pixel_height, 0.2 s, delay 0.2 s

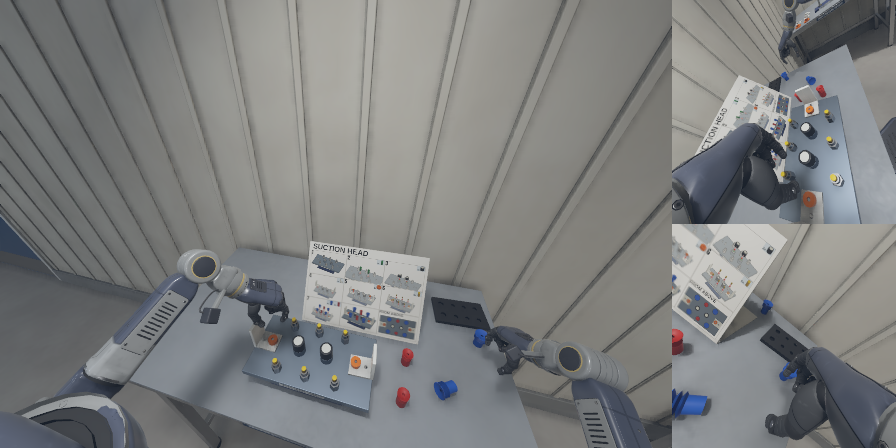R 438 638 327, -9 100 4, 10 -3 99, 40, tips 15 9 124, 15 85 126, 6 44 75, -9 40 66, -21 39 59. L -166 523 356, 0 100 0, -96 0 -27, 22, tips 15 -21 124, 15 -73 125, 6 -43 74, -10 -40 66, -21 -39 60. Base. Camera 765, 0 54 84, 100 0 0

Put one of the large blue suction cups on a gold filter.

R473329153506485469499t500501500i500499500m500500500r500500500l500500500 L271319242500500500499t500500500i500500500m500500500r500500500l500500500 B500500500
